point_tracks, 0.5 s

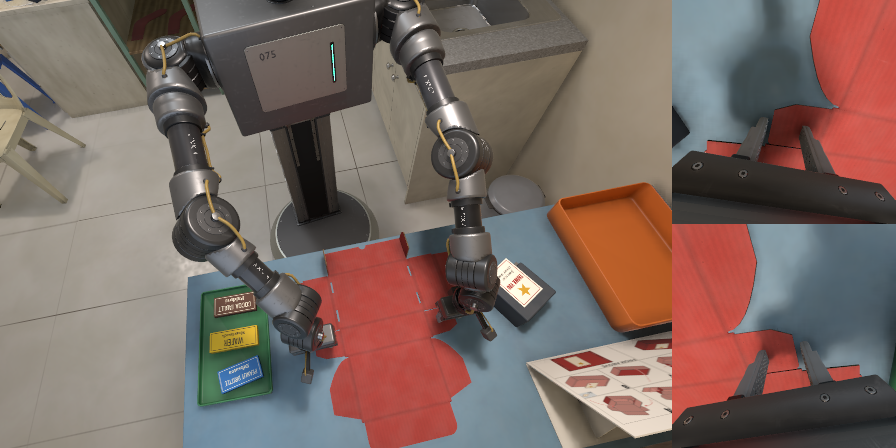R -43 324 904, 14 47 87, -97 24 2, 45. L 308 249 922, -3 50 86, -98 17 -13, 45. Base. Camera 1717, -6 -49 -87
0: (309.8, 336.8, 0.800)
1: (330.8, 341.9, 0.904)
2: (307.1, 347.6, 0.905)
10: (464.2, 301.3, 0.819)
11: (437.2, 317.1, 0.918)
12: (459.6, 312.3, 0.927)
base: (0.000, 0.000, 0.000)

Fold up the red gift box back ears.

0: (312.5, 335.1, 0.801)
1: (334.9, 340.1, 0.903)
2: (311.6, 346.0, 0.907)
10: (462.1, 301.5, 0.818)
11: (433.9, 317.6, 0.915)
12: (456.1, 313.2, 0.926)
